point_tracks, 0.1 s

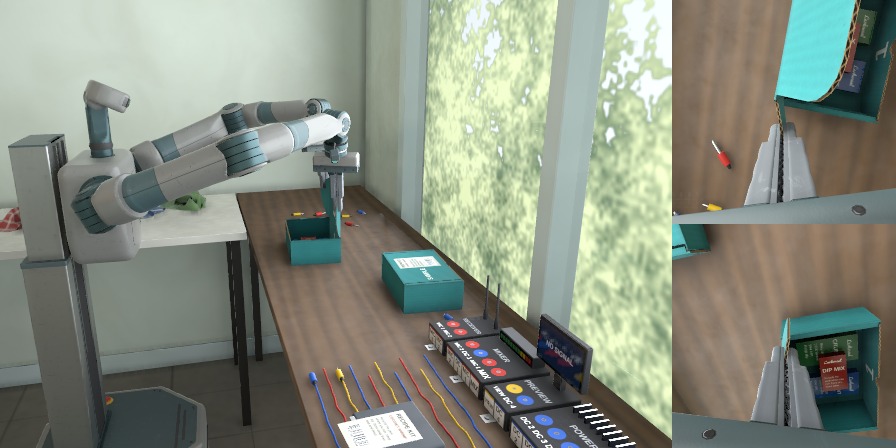R 6 -53 1723, 4 89 46, -98 -5 17, 2. L -39 -137 1994, 9 99 15, -88 14 -44, 2. Base. Camera 655, -1 -95 -30
0: (335.4, 168.1, 1.668)
1: (340.4, 205.6, 1.721)
2: (333.3, 205.3, 1.725)
10: (320.5, 148.9, 1.976)
11: (320.8, 184.0, 1.989)
12: (326.4, 183.3, 1.999)
base: (0.000, 0.000, 0.000)

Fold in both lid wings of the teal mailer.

0: (329.8, 168.1, 1.676)
1: (336.2, 206.0, 1.724)
2: (330.3, 205.2, 1.733)
10: (316.7, 150.0, 1.966)
11: (319.0, 185.2, 1.981)
12: (323.1, 184.2, 1.994)
